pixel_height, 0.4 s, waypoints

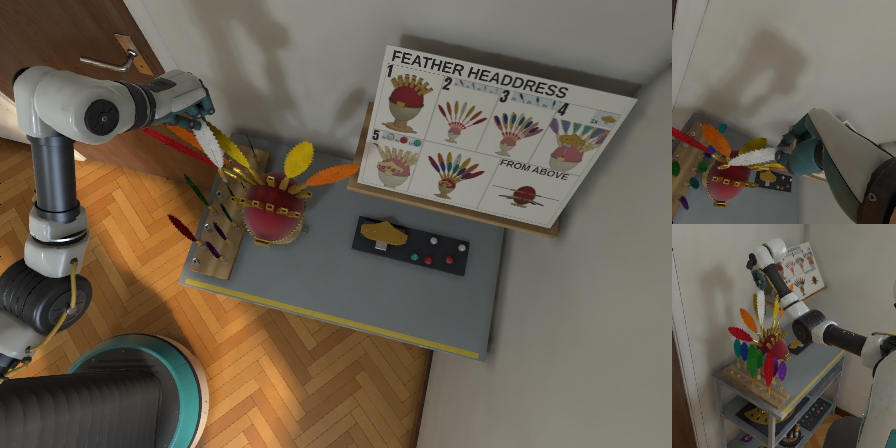R -225 645 371, 20 98 -3, 46 -6 89, 0, tips 15 40 124, 17 53 125, 6 45 63, -10 42 56, -22 41 51. Base. Camera 1171, 1 96 28, 100 -1 0

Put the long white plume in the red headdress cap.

R237116541497486498500t502510496i501490496m500500500r500500500l500500500 B500500500
